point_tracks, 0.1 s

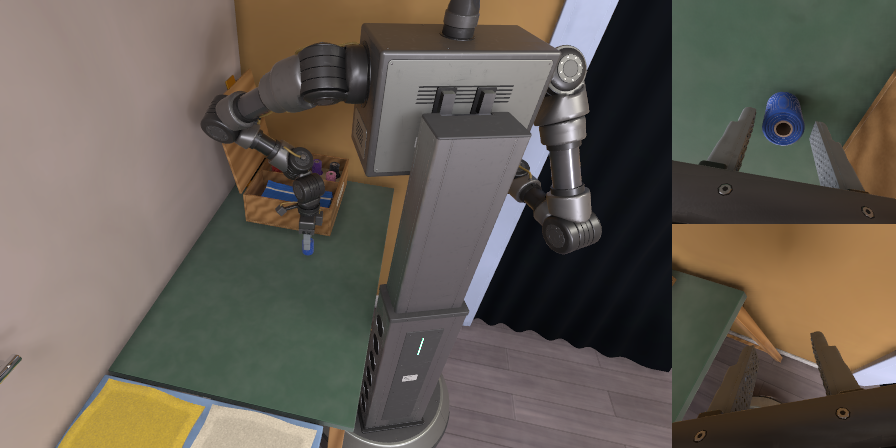R 407 -168 1423, -28 10 96, 93 -21 29, 50. L -91 51 1330, -6 75 66, 4 -66 75, 52. Base. Camera 969, 6 -75 -65
0: (473.4, 166.4, 1.308)
1: (444.0, 176.2, 1.412)
2: (461.1, 172.7, 1.433)
10: (307.4, 210.1, 1.251)
11: (307.9, 231.2, 1.357)
12: (305.7, 246.5, 1.303)
base: (0.000, 0.000, 0.000)

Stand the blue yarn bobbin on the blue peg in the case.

10: (307.5, 212.3, 1.257)
11: (308.1, 233.2, 1.364)
12: (306.0, 248.5, 1.309)
